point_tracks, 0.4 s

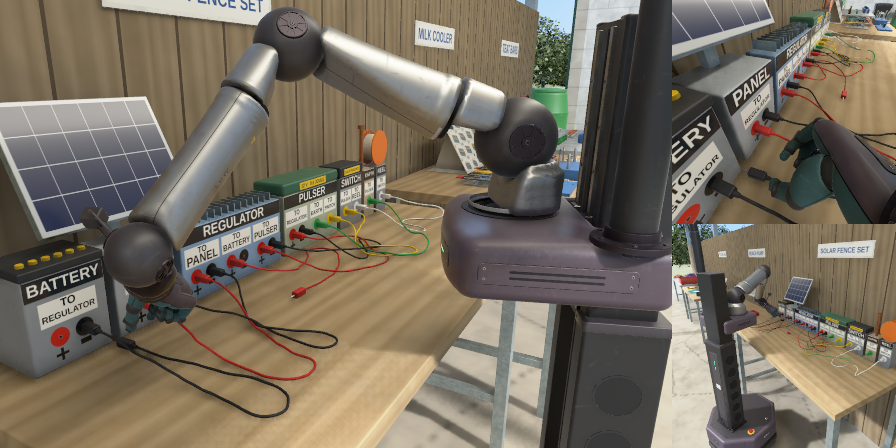R -301 147 812, -52 72 46, 44 -24 87, 14, tips 15 26 124, 15 68 125, 6 43 74, -10 40 66, -21 39 60. Base. Camera 425, 0 -96 -27
0: (170.4, 265.2, 0.757)
1: (133.2, 322.2, 0.797)
2: (149.9, 313.4, 0.827)
3: (0.015, 0.026, 0.124)
4: (0.015, 0.068, 0.125)
5: (0.006, 0.043, 0.074)
6: (-0.010, 0.040, 0.066)
7: (-0.021, 0.039, 0.060)
base: (0.000, 0.000, 0.000)

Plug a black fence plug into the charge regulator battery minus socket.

0: (155.0, 276.3, 0.779)
1: (120.3, 331.2, 0.820)
2: (136.8, 322.2, 0.850)
3: (0.014, 0.026, 0.124)
5: (0.006, 0.044, 0.074)
